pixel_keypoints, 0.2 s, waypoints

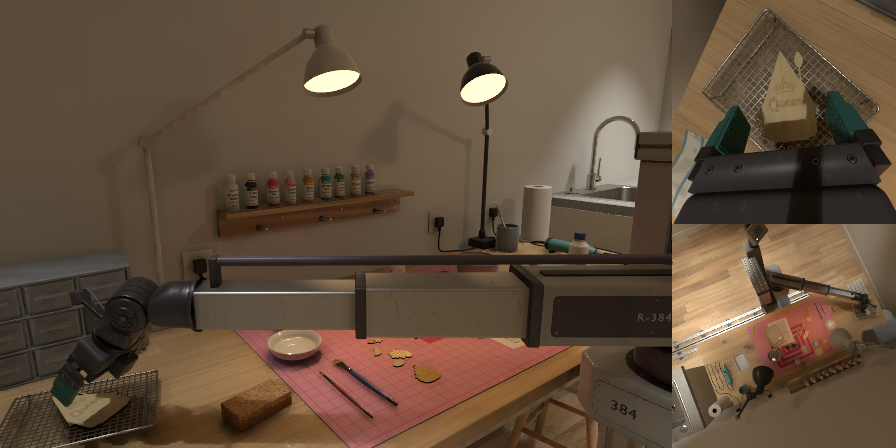R -416 258 746, -58 73 36, 31 -21 93, 94. Base. Camera 488, -2 -98 -21

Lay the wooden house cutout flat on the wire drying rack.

R281633492 B500500500
